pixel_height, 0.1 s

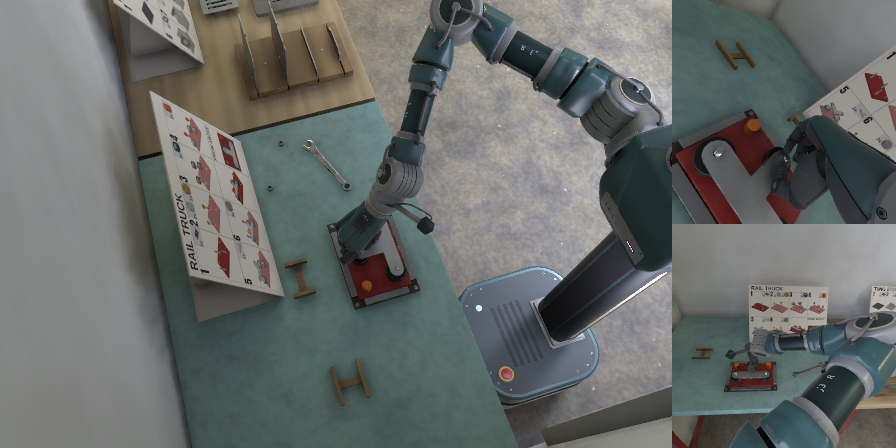R 49 1195 486, -1 100 2, -77 0 -64, 7, tips 18 31 106, 18 63 108, 6 43 74, -10 41 65, -22 39 58. Base. Camera 1245, 0 91 42, 100 0 0

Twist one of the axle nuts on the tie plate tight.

R358251051499472500499t500500500i500500500m500500501r500500500l500500501 B500500500
